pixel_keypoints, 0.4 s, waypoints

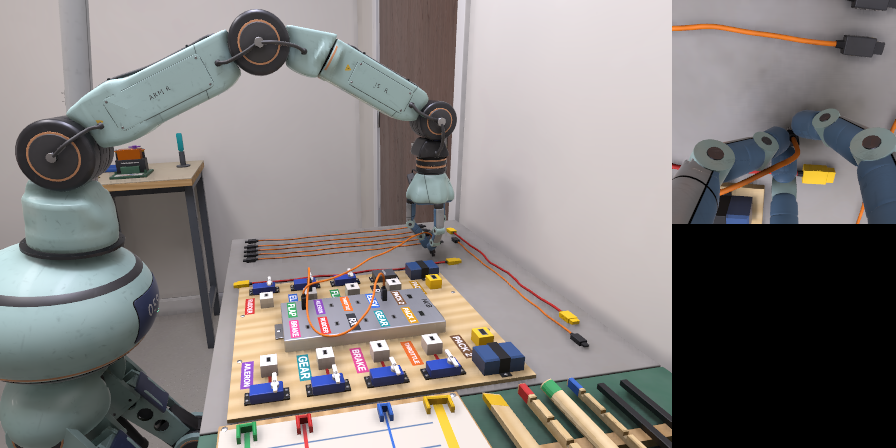R 195 37 932, 4 95 32, 96 5 -26, 7, tips 0 -4 146, 18 4 148, -9 6 147. Base. Camera 367, -4 -95 -31

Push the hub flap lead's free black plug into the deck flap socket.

R595444494589526493598527495t500497496i476505494m501499500 B499500500
